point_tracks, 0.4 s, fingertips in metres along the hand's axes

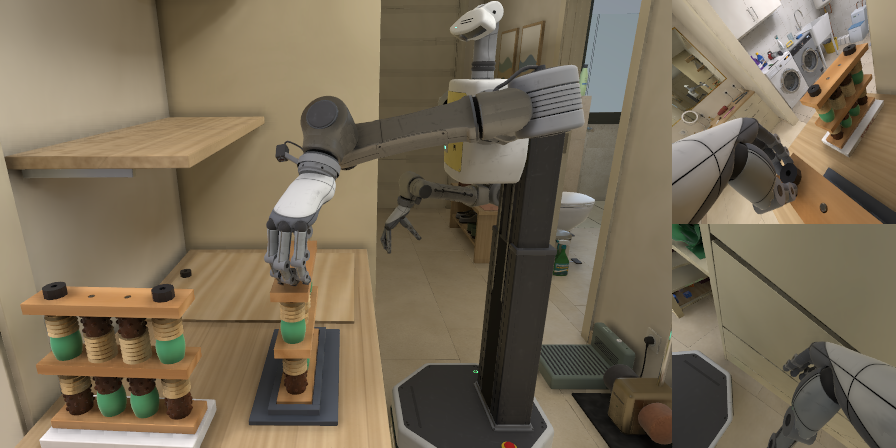R 256 74 1711, 39 88 29, -92 37 12, 104, tips 9 -10 133, 25 112 135, 7 113 135, -11 113 131. L -65 72 685, 2 95 31, 40 -29 87, 20, tips 15 -32 134, 26 -69 135, 7 -66 135, -11 -63 132. Base. Camera 1400, -1 -95 -31
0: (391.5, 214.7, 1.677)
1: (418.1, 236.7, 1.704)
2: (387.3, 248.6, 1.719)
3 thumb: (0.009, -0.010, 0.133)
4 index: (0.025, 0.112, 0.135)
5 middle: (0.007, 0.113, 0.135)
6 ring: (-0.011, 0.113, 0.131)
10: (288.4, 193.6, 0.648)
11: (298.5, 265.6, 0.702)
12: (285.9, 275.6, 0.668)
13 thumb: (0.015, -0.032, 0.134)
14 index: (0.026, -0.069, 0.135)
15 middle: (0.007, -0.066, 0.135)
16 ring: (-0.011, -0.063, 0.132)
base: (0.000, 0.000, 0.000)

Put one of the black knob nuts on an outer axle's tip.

0: (391.4, 214.8, 1.677)
1: (418.0, 236.8, 1.704)
2: (387.3, 248.6, 1.719)
10: (286.9, 194.6, 0.646)
11: (298.6, 270.2, 0.688)
12: (282.8, 272.9, 0.680)
13 thumb: (0.012, -0.051, 0.128)
14 index: (0.023, -0.056, 0.131)
15 middle: (0.007, -0.061, 0.133)
